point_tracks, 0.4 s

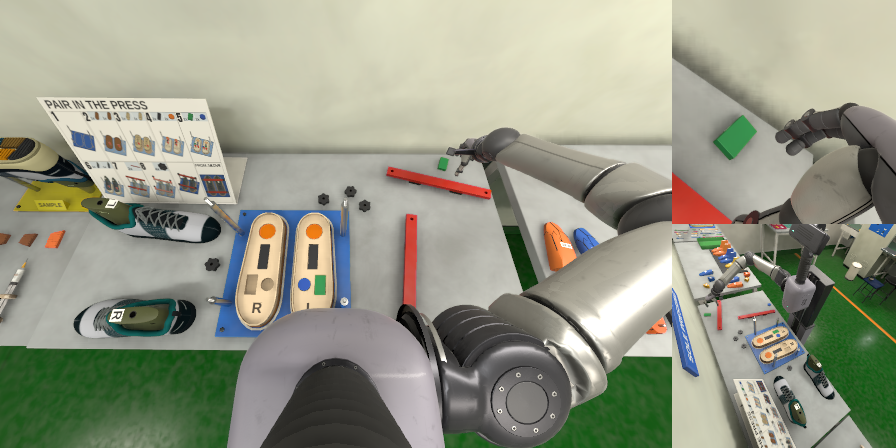R 378 -187 688, 0 41 91, 32 -86 39, 63, tips 13 1 104, 20 77 105, 5 77 105, -8 34 55. Base. Head 0 66. Camera 1441, 0 -41 -91
0: (481.6, 131.4, 0.578)
1: (456.7, 172.5, 0.672)
2: (459.6, 152.1, 0.704)
3: (0.013, 0.001, 0.104)
4: (0.020, 0.077, 0.105)
5: (0.005, 0.077, 0.105)
6: (-0.008, 0.034, 0.055)
base: (0.000, 0.000, 0.000)
head: (0.000, 1.151)

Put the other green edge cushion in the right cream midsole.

0: (471.4, 119.8, 0.624)
1: (448.8, 159.6, 0.718)
2: (453.0, 141.1, 0.750)
head: (0.002, 1.150)
